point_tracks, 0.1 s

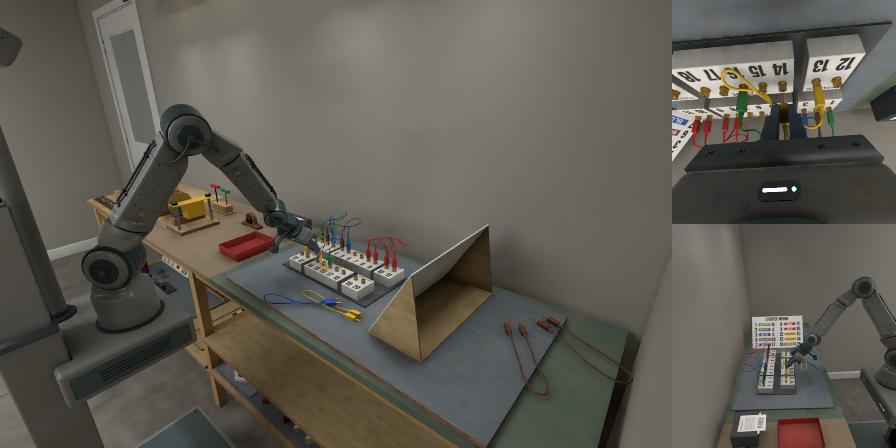R -73 85 1230, 50 52 69, -70 -22 67, 12. Base. Camera 629, -4 -93 -36
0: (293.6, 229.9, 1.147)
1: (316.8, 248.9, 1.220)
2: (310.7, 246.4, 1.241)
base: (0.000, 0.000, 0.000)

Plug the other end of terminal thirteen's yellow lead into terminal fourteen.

0: (294.0, 230.8, 1.149)
1: (316.0, 249.2, 1.226)
2: (312.2, 247.7, 1.239)
